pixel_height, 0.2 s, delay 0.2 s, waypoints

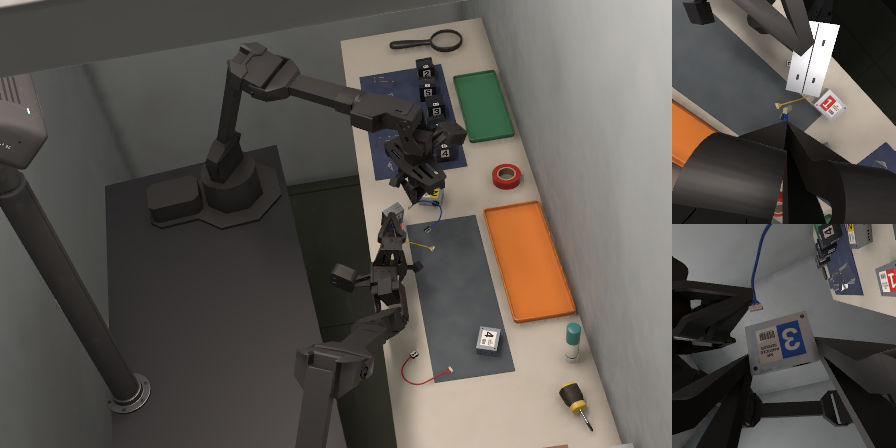R -81 1308 1202, 3 -17 98, -15 97 18, 49. L -25 1284 1242, -3 100 -2, -53 0 85, 0. Camera 1449, -10 73 68, 99 14 0

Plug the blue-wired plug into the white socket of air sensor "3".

R389224141507489506490 L413198166500500500500
